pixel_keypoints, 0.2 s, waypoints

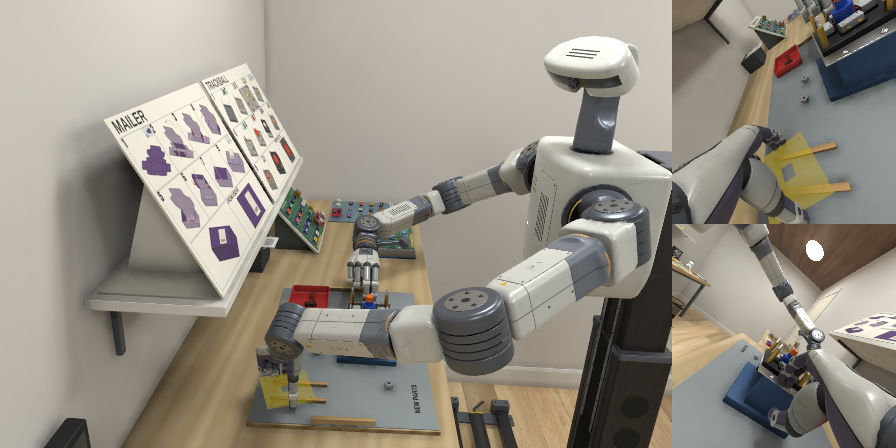R 79 182 1335, -6 96 -26, -4 -27 -96, 36, tips 15 21 125, 23 72 125, 6 73 125, -10 40 66, -21 39 60. L -98 323 1114, -2 93 36, 30 35 -89, 92, tips 14 8 124, 24 -98 125, 6 -99 125, -10 -40 62, -21 -39 56. Base. Camera 1579, 2 -93 -36

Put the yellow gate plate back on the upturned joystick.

R533544502532619499532617510t500500500m500485497l500500500 L448663501455763507444719495t500489502i499506501m500504500r500500497l501500498
